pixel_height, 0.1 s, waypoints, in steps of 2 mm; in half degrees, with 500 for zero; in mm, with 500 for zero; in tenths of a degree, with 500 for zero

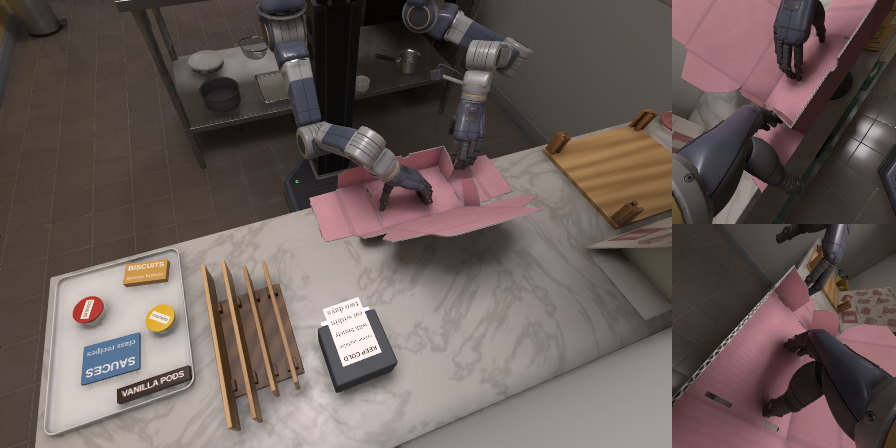R 192 732 561, 8 98 -17, 94 -2 34, 96, tips 14 -9 123, 21 102 125, 4 102 125, -12 102 122, -28 102 104. L 340 691 717, 2 99 15, 10 -15 98, 96, tips 15 12 123, 21 -104 125, 4 -107 125, -13 -107 122, -28 -104 102. Base. Camera 1567, 2 83 55, 100 -3 0

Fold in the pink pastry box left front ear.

R400204410500500503486t504504501i501495501m500496501r500500500l500499501 L436151434501491500500t500500500i500497499m500500500r500501499l500500500 B500499500
